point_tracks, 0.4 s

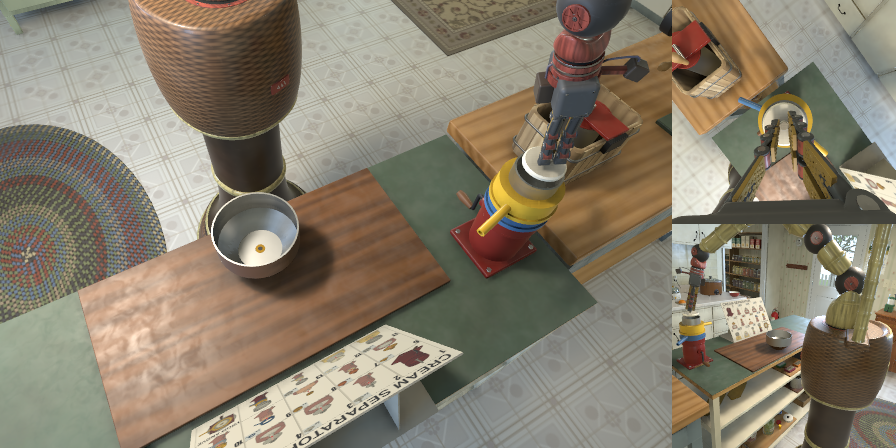R 377 -128 779, 21 53 82, -9 85 -52, 13. Base. Camera 907, 3 -53 -85
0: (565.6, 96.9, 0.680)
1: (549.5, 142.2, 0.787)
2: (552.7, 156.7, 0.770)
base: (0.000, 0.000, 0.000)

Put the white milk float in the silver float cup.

0: (558.1, 110.1, 0.702)
1: (543.9, 155.2, 0.806)
2: (545.7, 163.9, 0.795)
